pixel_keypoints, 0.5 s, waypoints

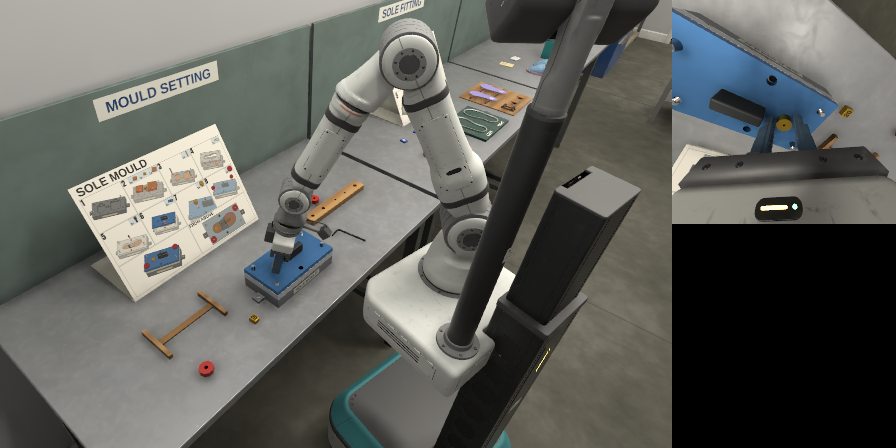R -145 98 1131, -26 73 63, -7 64 -77, 28. Base. Camera 885, 6 -76 -64

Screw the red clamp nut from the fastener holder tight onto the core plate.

R450499492443541495439564490 B500500500
